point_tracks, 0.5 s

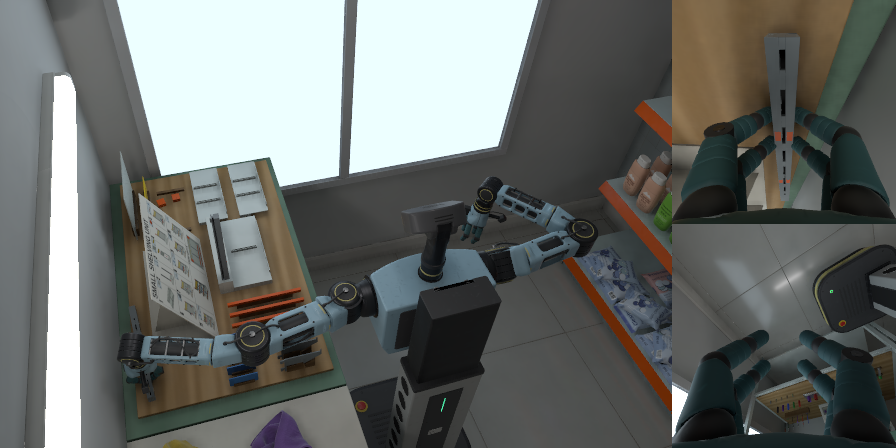R 461 35 2130, -16 66 74, -22 71 -67, 30, tips 19 -23 131, 19 24 131, -19 23 131, -19 -24 131. L -543 425 1751, -11 49 87, -93 25 -26, 13, tips 19 14 130, 19 -15 130, -19 -15 130, -19 15 130. Base. Camera 1611, 2 -68 -73
0: (479.2, 209.8, 2.041)
1: (468.3, 227.9, 2.147)
2: (467.3, 238.3, 2.113)
3: (0.019, -0.023, 0.131)
4: (0.019, 0.024, 0.131)
5: (-0.019, 0.023, 0.131)
6: (-0.019, -0.024, 0.131)
10: (137.8, 359.3, 1.647)
11: (138.9, 373.4, 1.747)
12: (150.6, 369.9, 1.756)
13: (0.019, 0.014, 0.130)
14: (0.019, -0.015, 0.130)
15: (-0.019, -0.015, 0.130)
16: (-0.019, 0.015, 0.130)
base: (0.000, 0.000, 0.000)

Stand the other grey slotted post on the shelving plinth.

0: (478.9, 209.8, 2.041)
1: (468.1, 227.9, 2.147)
2: (467.0, 238.3, 2.112)
10: (134.9, 353.9, 1.626)
11: (138.4, 367.7, 1.727)
12: (145.6, 365.6, 1.732)
13: (0.019, -0.011, 0.116)
14: (0.019, 0.023, 0.105)
15: (-0.019, 0.023, 0.104)
16: (-0.019, -0.020, 0.107)
